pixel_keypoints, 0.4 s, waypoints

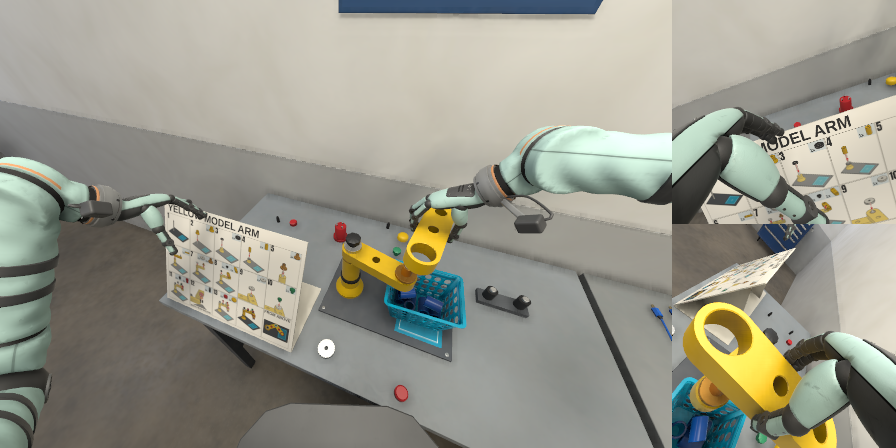R 187 14 434, 0 71 71, -86 -37 36, 52, tips 13 8 105, 20 72 105, 6 72 105. L -297 13 449, 42 68 60, -11 69 -71, 81, tips 13 10 103, 18 -89 104, 3 -90 105. Base. Head 2 40. Camera 632, 0 -72 -70

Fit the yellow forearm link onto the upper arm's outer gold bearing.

R611467395603550433571540398t501523497i499490499m499488498 L294438499i500500500 B500500500
